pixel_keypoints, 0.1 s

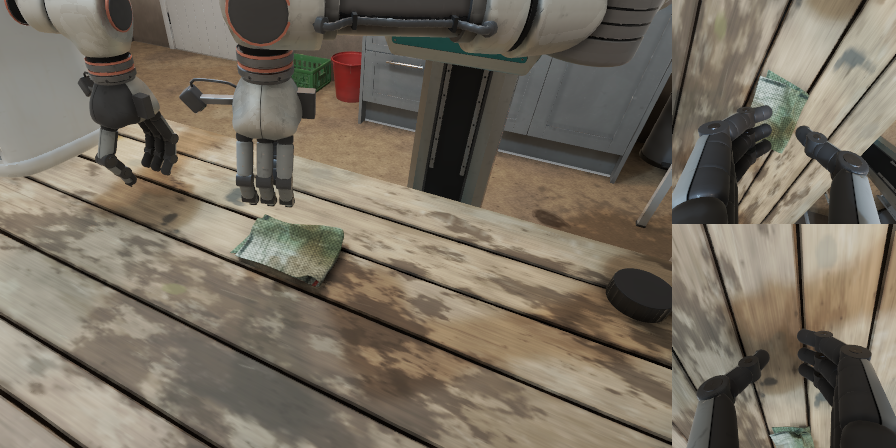R -312 -90 672, -2 78 62, 50 -53 68, 32, tips 0 -26 145, 23 24 147, 0 24 146, -23 24 147. L -82 -52 546, -4 76 65, 6 -65 76, 27, tips 0 23 144, 23 -22 146, 0 -22 146, -23 -22 146. Base. Camera 402, 2 -78 -62

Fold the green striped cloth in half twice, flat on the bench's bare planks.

R285308500293428498321404502t500500500i500501500m500500500r500500500 L420325541435435532419466529t500501500i500500501m500501500r500500501 B500500500
